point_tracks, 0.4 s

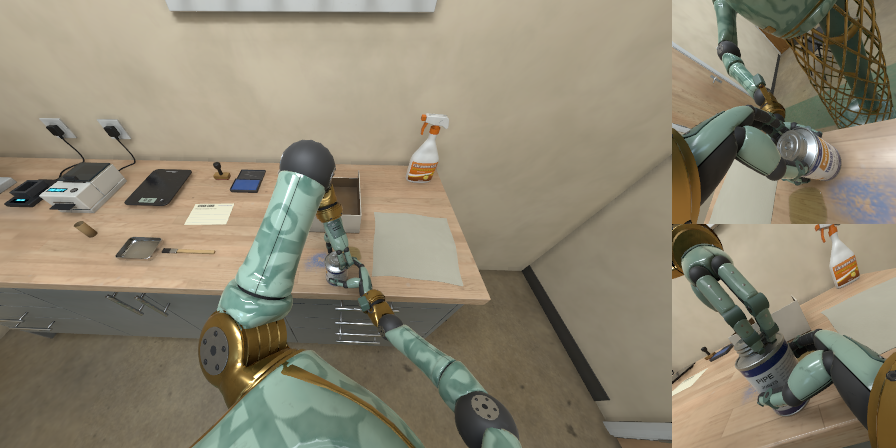R 6 128 627, -87 -14 47, 43 -69 59, 58, tips 13 4 105, 18 75 105, 3 75 105. L 2 88 586, 0 65 76, -53 -64 55, 44, tips 16 -11 105, 18 -69 105, 3 -67 105. Camera 602, 0 -65 -76
0: (378.5, 280.2, 0.571)
1: (331.1, 280.5, 0.604)
2: (342.8, 258.1, 0.649)
3: (0.013, 0.004, 0.105)
4: (0.018, 0.075, 0.105)
5: (0.003, 0.075, 0.105)
10: (335.8, 227.4, 0.495)
11: (329.5, 247.9, 0.604)
12: (342.6, 265.8, 0.568)
13: (0.016, -0.011, 0.105)
14: (0.018, -0.069, 0.105)
15: (0.003, -0.067, 0.105)

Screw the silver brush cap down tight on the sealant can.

0: (378.7, 280.1, 0.571)
1: (332.5, 278.1, 0.609)
2: (342.0, 259.9, 0.646)
3: (0.016, 0.047, 0.095)
4: (0.017, 0.045, 0.100)
5: (0.003, 0.059, 0.102)
10: (336.2, 227.4, 0.494)
11: (324.8, 251.8, 0.595)
12: (348.0, 261.8, 0.575)
13: (0.014, -0.009, 0.105)
15: (0.003, -0.069, 0.105)
